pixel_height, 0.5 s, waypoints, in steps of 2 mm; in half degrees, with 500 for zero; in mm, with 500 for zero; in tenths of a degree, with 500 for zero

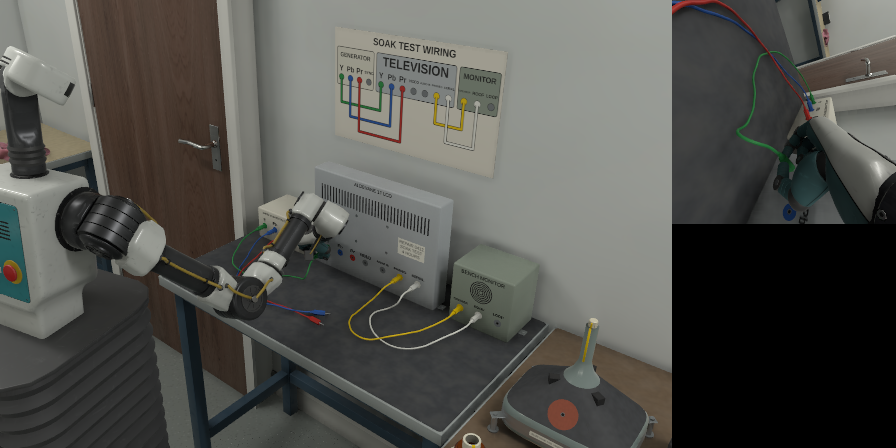R -47 874 1556, 29 86 41, -83 1 56, 0, tips 17 35 105, 19 55 108, 6 45 63, -10 43 56, -22 42 50. Base. Camera 1703, 0 44 90, 100 0 0

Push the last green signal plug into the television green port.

R319255414502501499500t501508496i502489493m500501499r500500500l501499501 B500500500
